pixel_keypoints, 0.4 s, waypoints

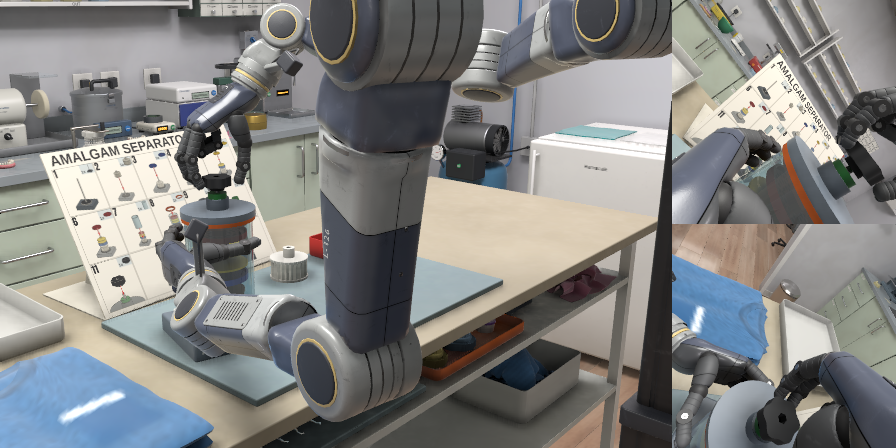R -173 -69 1141, 1 96 28, -92 11 -36, 46, tips 15 17 124, 24 77 125, 7 77 126, -10 42 57, -22 41 52. L -181 18 1148, 39 -35 85, 92 11 -37, 96, tips 15 21 118, 21 -111 121, 4 -112 122, -12 -111 119, -28 -107 100. Base. Camera 515, 0 -96 -28

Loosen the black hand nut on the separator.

R379308499404432479362427518t500499500i499500500m500500500r500499507l501498506 L332565500412524500345510500t500493504i500509504m500508503r500508502l500504502 B500500500
